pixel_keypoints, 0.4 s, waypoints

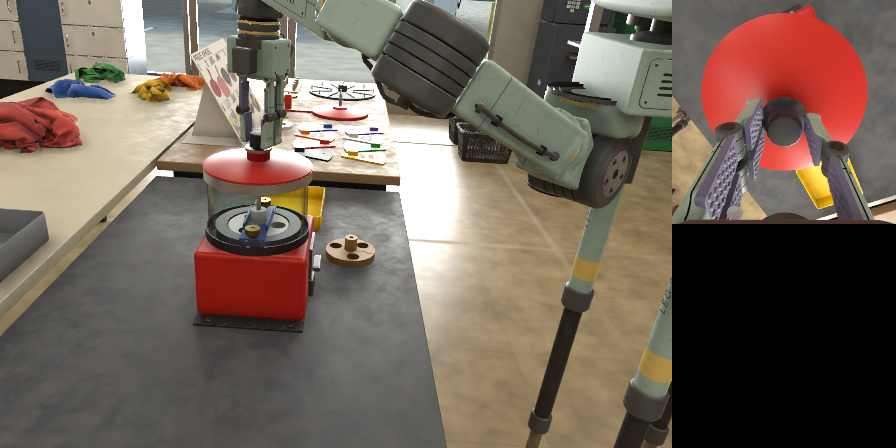R -125 -148 901, -6 91 42, -88 -24 41, 36. Base. Camera 554, 6 -91 -42

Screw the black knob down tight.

R422250500429364514416363488 B500500500
